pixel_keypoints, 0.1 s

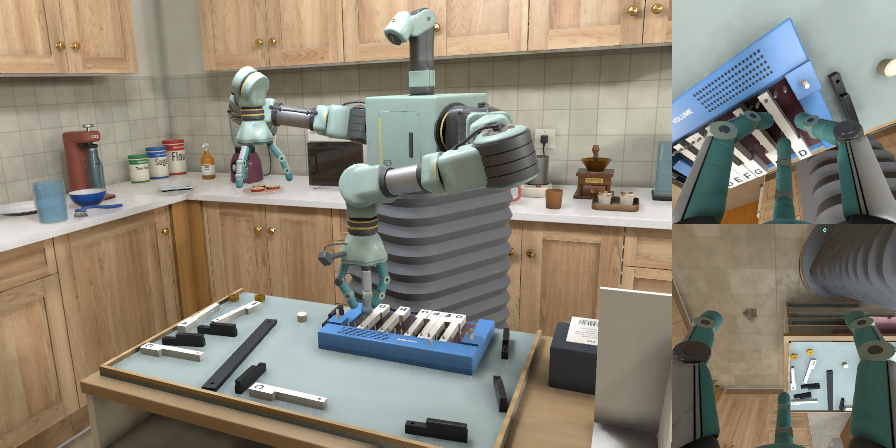R -206 -122 1529, 4 97 23, 56 17 -81, 142, tips 0 -82 147, 71 41 147, -71 41 147. L 57 160 1165, 3 97 26, -90 -8 43, 29, tips 0 23 147, 19 -11 147, -20 -11 146. Base. Camera 505, -4 -97 -23

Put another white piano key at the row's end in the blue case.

R418361500408425500436435500 L493518519483598519507605516t500500500i500500500m500500500 B500500500
